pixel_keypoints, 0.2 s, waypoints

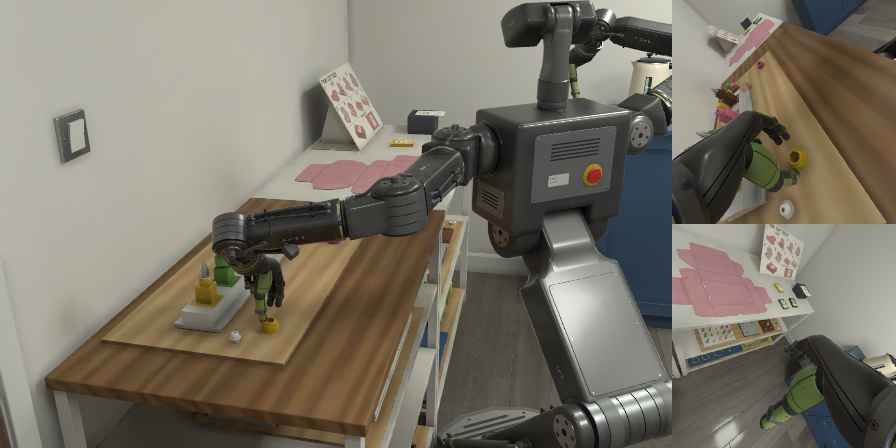R 624 -353 1930, 3 93 37, -34 -33 88, 96, tips 15 -12 123, 21 106 124, 4 106 125, -13 107 122, -28 104 102. L -132 164 1373, 3 93 37, -27 36 -89, 46, tips 15 -16 124, 24 -77 125, 6 -78 125, -10 -40 66, -22 -39 60. Base. Camera 707, -3 -93 -36

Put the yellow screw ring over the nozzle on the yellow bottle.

R728241500 L429562508428655510438634506t500500500i500500500m500500500r500500500l500500500 B500500500
